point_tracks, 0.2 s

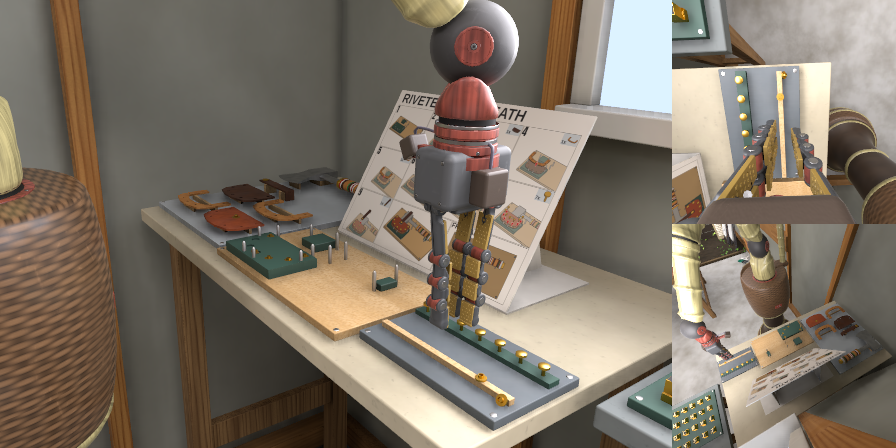R 127 91 660, -2 95 32, -83 17 -54, 20. Base. Camera 371, 0 -95 -32
0: (458.8, 201.3, 0.621)
1: (462.8, 300.8, 0.671)
2: (436.4, 309.7, 0.649)
base: (0.000, 0.000, 0.000)

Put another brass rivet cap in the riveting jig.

0: (486.9, 226.5, 0.599)
1: (489.7, 327.9, 0.648)
2: (463.3, 338.1, 0.626)
